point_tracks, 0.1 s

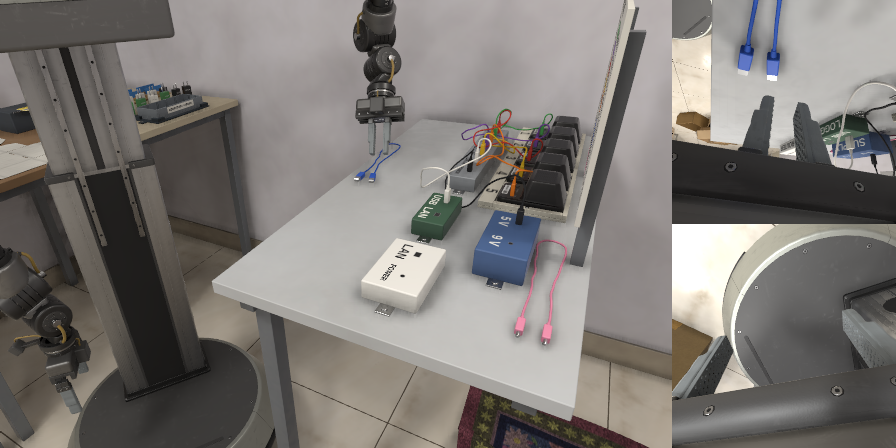R -578 367 1009, 4 88 48, -34 -44 83, 110. L 102 -177 1067, -5 99 -11, 95 1 -32, 21. Base. Camera 1239, -4 -87 -48
0: (60.4, 346.2, 0.952)
1: (74.1, 408.5, 0.955)
2: (81.8, 365.7, 1.063)
10: (379.8, 99.9, 1.080)
11: (386.4, 148.2, 1.060)
12: (369.4, 148.8, 1.073)
base: (0.000, 0.000, 0.000)

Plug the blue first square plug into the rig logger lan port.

0: (60.3, 346.3, 0.952)
1: (74.1, 408.6, 0.955)
2: (81.8, 365.7, 1.063)
10: (378.2, 109.7, 1.095)
11: (383.8, 156.8, 1.071)
12: (366.6, 156.5, 1.079)
